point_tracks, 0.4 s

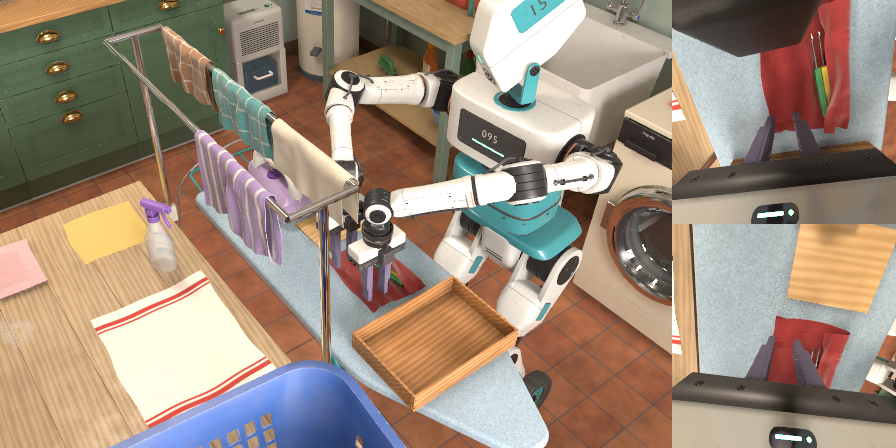R 19 85 1721, 1 76 65, 79 -40 46, 34. L 92 157 1639, 1 75 66, 82 -38 42, 34. Base. Camera 2102, -1 -76 -66
0: (342.7, 220.4, 1.643)
1: (334.0, 261.9, 1.709)
2: (351.1, 252.6, 1.734)
10: (375.5, 252.8, 1.560)
11: (383.2, 284.8, 1.650)
12: (364.9, 294.5, 1.627)
base: (0.000, 0.000, 0.000)

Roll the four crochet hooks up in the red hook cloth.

0: (342.3, 223.0, 1.648)
1: (333.6, 264.3, 1.714)
2: (350.6, 255.0, 1.739)
10: (375.0, 255.4, 1.565)
11: (382.6, 287.2, 1.655)
12: (364.4, 296.9, 1.633)
